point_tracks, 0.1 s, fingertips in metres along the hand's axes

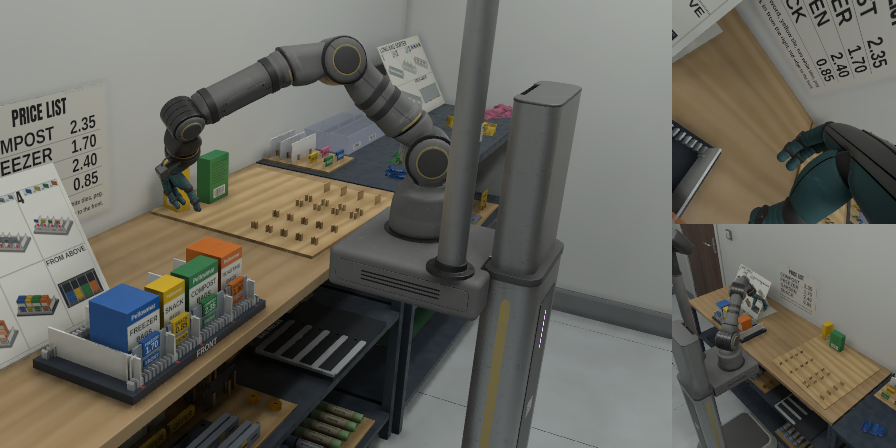R -291 -39 1612, 32 83 46, -68 -14 72, 51, tips 13 8 105, 18 71 106, 3 71 105. Base. Camera 757, 6 -93 -36
0: (160.6, 149.9, 1.556)
1: (196.3, 205.5, 1.586)
2: (176.4, 201.0, 1.637)
3 thumb: (0.013, 0.008, 0.105)
4 index: (0.018, 0.071, 0.106)
5 middle: (0.003, 0.071, 0.105)
base: (0.000, 0.000, 0.000)

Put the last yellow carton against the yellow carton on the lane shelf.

0: (171.3, 125.6, 1.638)
1: (189.5, 186.1, 1.655)
2: (178.0, 177.6, 1.714)
5 middle: (0.004, 0.071, 0.105)
